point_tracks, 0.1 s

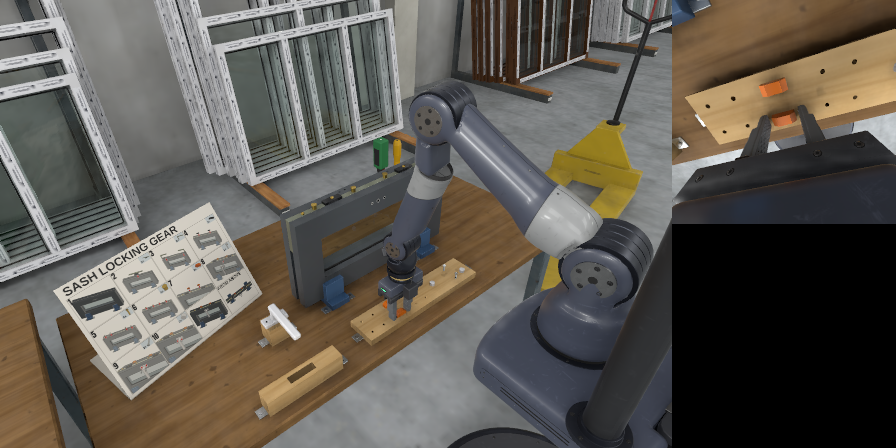R 167 225 1157, 6 82 57, 80 -38 46, 41. Base. Camera 1629, -6 -82 -57
0: (399.9, 274.7, 1.088)
1: (390.2, 315.1, 1.142)
2: (407.4, 303.9, 1.171)
base: (0.000, 0.000, 0.000)

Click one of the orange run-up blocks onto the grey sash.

0: (400.0, 274.7, 1.088)
1: (395.9, 311.3, 1.151)
2: (401.9, 307.4, 1.161)
